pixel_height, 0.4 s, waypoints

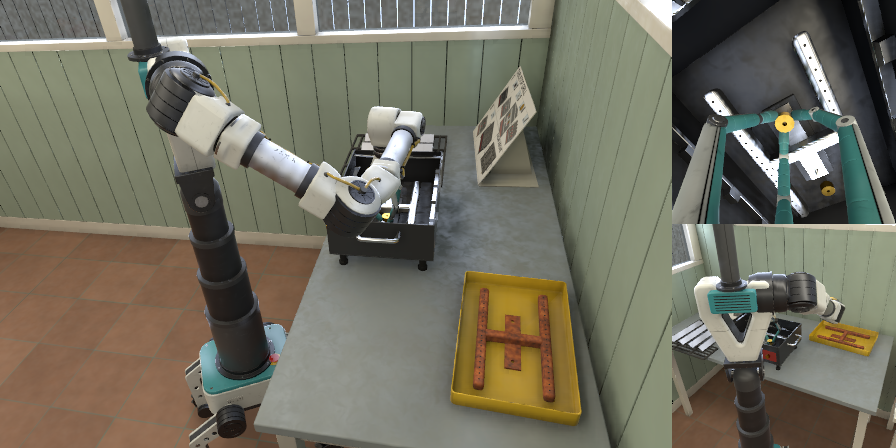R 77 823 1201, 0 100 1, -31 0 95, 21, tips 0 -16 199, 15 9 200, -14 8 199. Base. Camera 908, -5 57 82, 100 9 0

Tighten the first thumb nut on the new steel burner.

R386216086500435500505t500498500i503502500m497501500 B500500500
